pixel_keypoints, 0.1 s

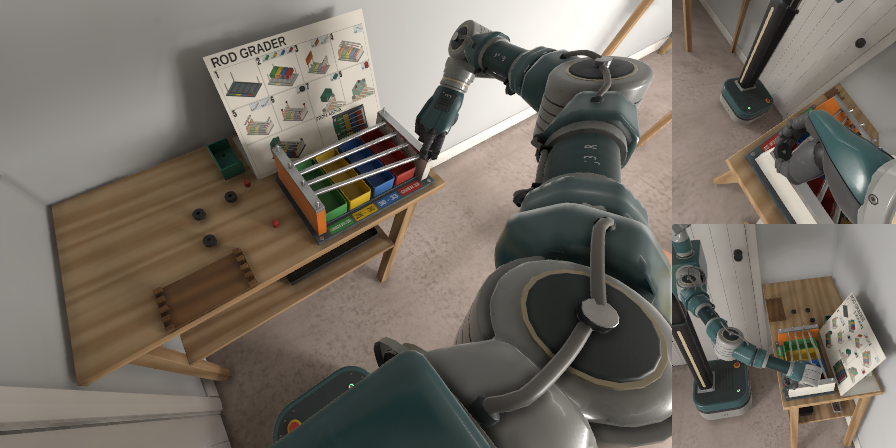R 235 -179 718, 1 53 85, -54 72 -44, 18, tips 11 32 123, 25 62 124, 4 69 125, -10 43 56, -22 41 51. Base. Head -32 59. Camera 628, 0 -52 -85

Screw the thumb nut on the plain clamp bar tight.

R609325500597384494591391507t517529487i496489496m501479490r500500500l500500500 B500500500
